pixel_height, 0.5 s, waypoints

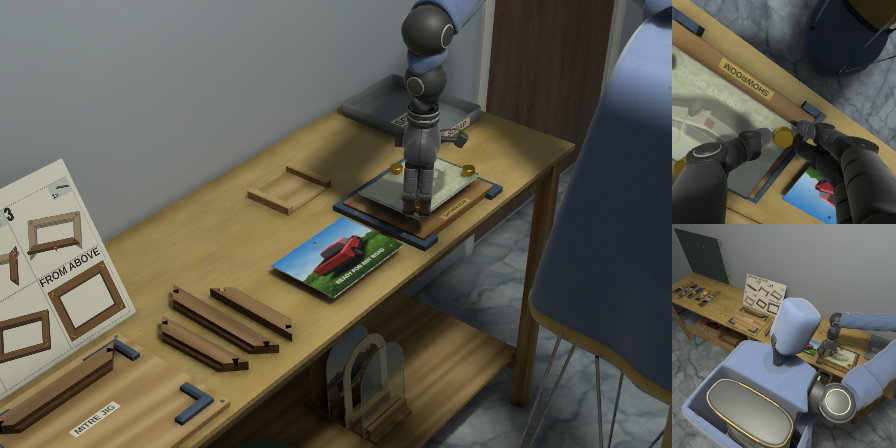R 164 1185 1825, 0 100 0, -14 0 -99, 30, tips 0 -27 177, 15 26 178, -15 26 178. Base. Camera 1253, 0 56 83, 100 0 0

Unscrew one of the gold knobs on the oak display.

R417200068500612501501t500500500i500501500m500501500 B500500500
